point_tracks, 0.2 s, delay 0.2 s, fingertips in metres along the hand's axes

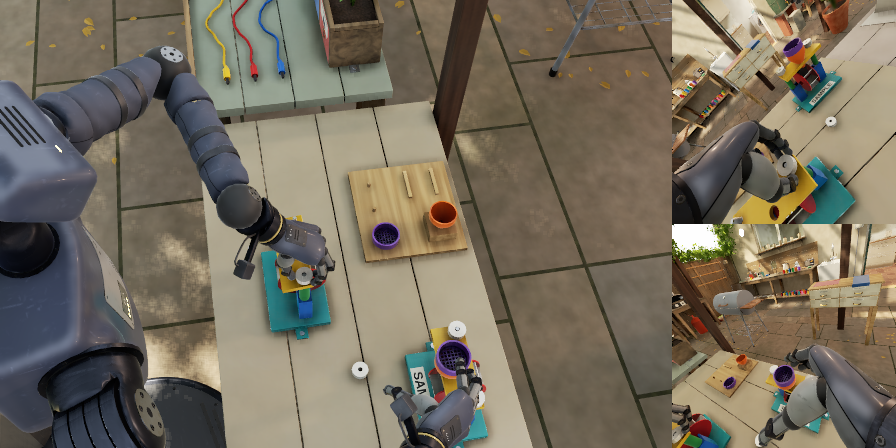R 137 235 1148, -27 -29 92, 94 -27 19, 96, tips 15 -12 123, 21 106 124, 4 106 125, -13 107 122, -28 104 102. L -57 93 1374, -3 52 85, -100 -7 1, 27, tips 15 -24 124, 24 -65 125, 6 -67 125, -10 -40 66, -21 -39 60. Base. Camera 1403, 2 -52 -86
0: (458.7, 420.0, 1.037)
1: (390.1, 390.1, 1.137)
2: (460.7, 366.4, 1.159)
3 thumb: (0.015, -0.012, 0.123)
4 index: (0.021, 0.106, 0.124)
5 middle: (0.004, 0.106, 0.125)
6 ring: (-0.013, 0.107, 0.122)
7 little: (-0.028, 0.104, 0.102)
10: (302.8, 241.3, 1.271)
11: (290.5, 273.4, 1.374)
12: (316.4, 275.3, 1.373)
13 thumb: (0.015, -0.024, 0.124)
14 index: (0.024, -0.065, 0.125)
15 middle: (0.006, -0.067, 0.125)
16 ring: (-0.010, -0.040, 0.066)
17 little: (-0.021, -0.039, 0.060)
base: (0.000, 0.000, 0.000)

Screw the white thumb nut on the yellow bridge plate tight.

0: (458.9, 420.1, 1.037)
1: (390.3, 390.2, 1.137)
2: (460.9, 366.5, 1.159)
10: (303.0, 240.9, 1.271)
11: (296.0, 274.1, 1.373)
12: (311.8, 273.7, 1.374)
13 thumb: (0.016, -0.039, 0.120)
14 index: (0.023, -0.057, 0.123)
15 middle: (0.006, -0.061, 0.123)
16 ring: (-0.010, -0.040, 0.063)
17 little: (-0.020, -0.039, 0.057)
